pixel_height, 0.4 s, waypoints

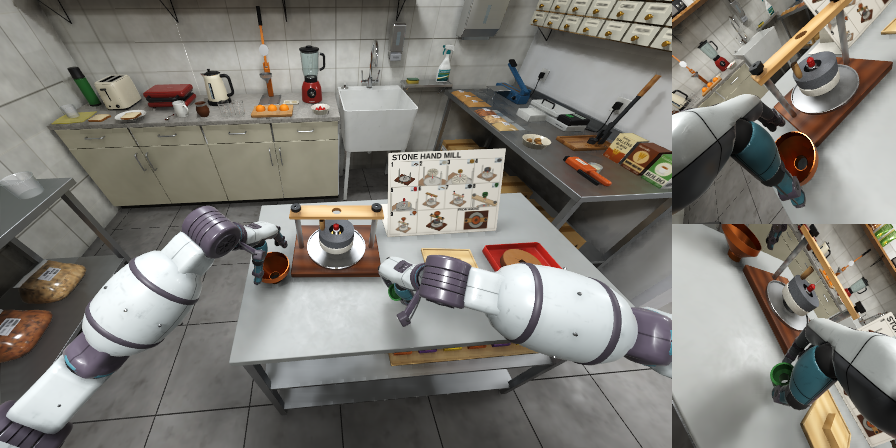R 170 622 377, 21 97 12, -52 1 85, 24, tips 22 27 153, 23 89 155, 9 56 79. L -193 585 459, 0 100 0, -30 0 -95, 119, tips 22 12 152, 34 -127 155, 9 -128 155. Base. Head 1 44. Camera 689, 0 69 72, 100 0 0

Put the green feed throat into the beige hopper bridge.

R397290067481500532485t502520496i503480496m500500500 L269258105500500500501t500500500i500498500m500500500 B500500500
